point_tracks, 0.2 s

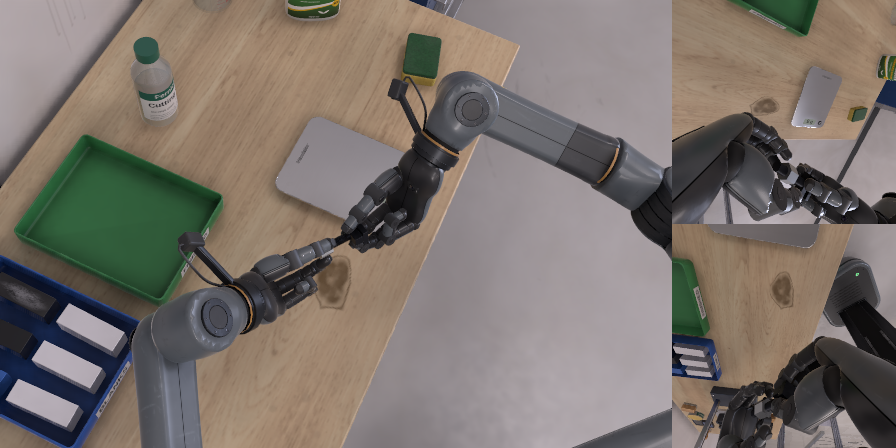R 22 7 1064, -78 57 -27, 14 57 81, 7, tips 17 37 122, 25 61 124, 6 61 124, -14 43 57. L -21 36 1046, 83 -47 30, 18 -27 -95, 35, tips 16 -21 123, 26 -73 125, 6 -73 124, -13 -41 66. Camera 1223, 8 -44 -89
0: (418.8, 178.2, 1.096)
1: (350.0, 222.5, 1.053)
2: (352.5, 234.1, 1.075)
3: (0.017, 0.037, 0.122)
4: (0.025, 0.061, 0.124)
5: (0.006, 0.061, 0.124)
6: (-0.014, 0.043, 0.057)
10: (239.1, 295.7, 1.011)
11: (322.5, 245.3, 1.020)
12: (315.6, 255.2, 1.072)
13: (0.016, -0.021, 0.123)
14: (0.026, -0.073, 0.125)
15: (0.006, -0.073, 0.124)
16: (-0.013, -0.041, 0.066)

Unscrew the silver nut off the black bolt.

0: (416.2, 180.9, 1.106)
1: (347.7, 223.6, 1.062)
2: (353.4, 235.7, 1.071)
3: (0.021, 0.058, 0.113)
4: (0.025, 0.050, 0.119)
5: (0.005, 0.052, 0.119)
6: (-0.013, 0.043, 0.057)
10: (239.7, 295.8, 1.011)
11: (324.9, 248.3, 1.020)
12: (314.6, 252.7, 1.072)
13: (0.017, -0.021, 0.123)
14: (0.026, -0.074, 0.124)
15: (0.006, -0.072, 0.124)
